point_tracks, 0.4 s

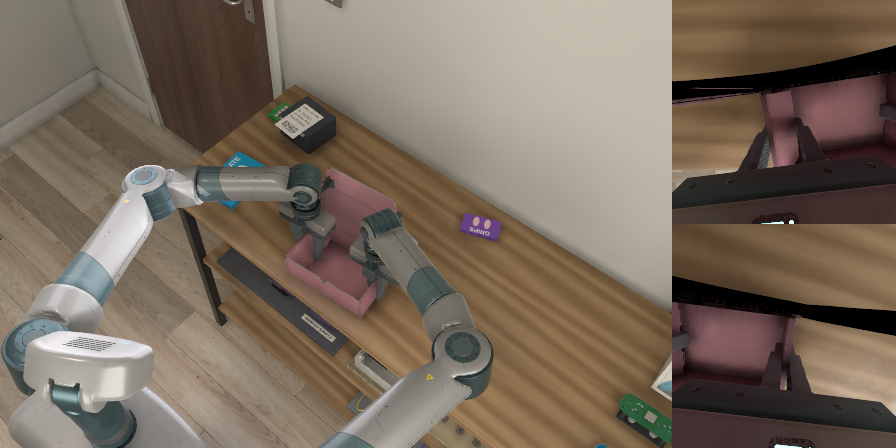R 96 160 1544, 1 58 81, 82 46 -34, 9. L -64 65 1604, 1 58 81, 82 46 -34, 40. Base. Camera 1362, -1 -59 -81
0: (377.8, 263.7, 1.447)
1: (370.5, 287.5, 1.549)
2: (380.8, 293.6, 1.540)
10: (306.7, 220.9, 1.507)
11: (318.9, 255.4, 1.594)
12: (299.2, 243.8, 1.614)
base: (0.000, 0.000, 0.000)

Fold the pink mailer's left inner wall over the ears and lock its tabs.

0: (377.6, 266.2, 1.457)
1: (372.2, 290.9, 1.558)
2: (379.2, 295.0, 1.551)
10: (302.9, 219.1, 1.515)
11: (312.3, 251.9, 1.605)
12: (298.2, 243.5, 1.619)
